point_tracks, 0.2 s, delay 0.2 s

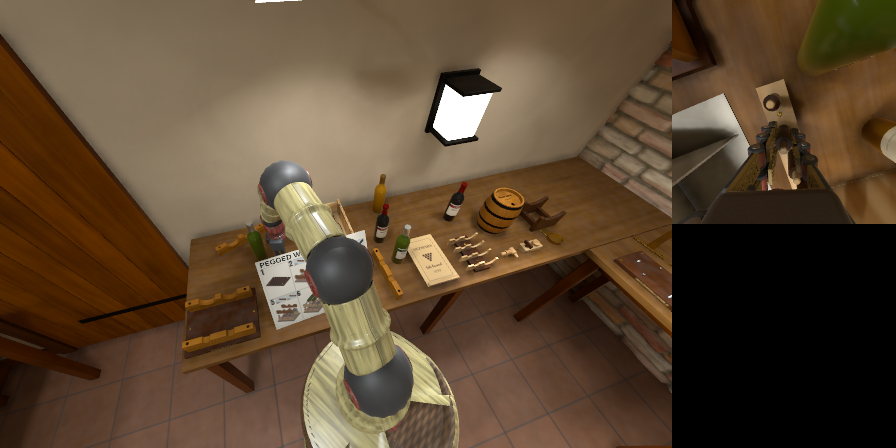R -233 153 1164, 0 65 76, -3 -76 65, 20. Base. Camera 1868, 0 -65 -76
0: (278.2, 241.3, 1.073)
1: (282.2, 261.2, 1.152)
2: (283.1, 253.7, 1.177)
base: (0.000, 0.000, 0.000)

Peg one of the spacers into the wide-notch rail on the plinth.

0: (274.2, 233.0, 1.010)
1: (278.6, 252.7, 1.095)
2: (279.6, 248.7, 1.108)
